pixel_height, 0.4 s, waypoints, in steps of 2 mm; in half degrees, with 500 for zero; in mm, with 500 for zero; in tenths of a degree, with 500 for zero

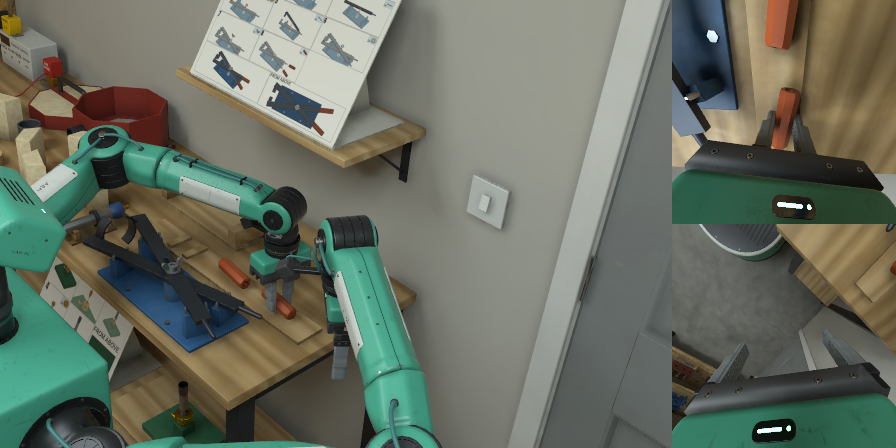R 65 872 1022, -1 100 0, -7 0 100, 110. L -38 985 1282, 0 100 0, 80 0 60, 25. Base. Camera 1830, 4 53 85, 100 -8 0

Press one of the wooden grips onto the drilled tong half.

R335346479500500500500 L279295431500498500490 B500500500
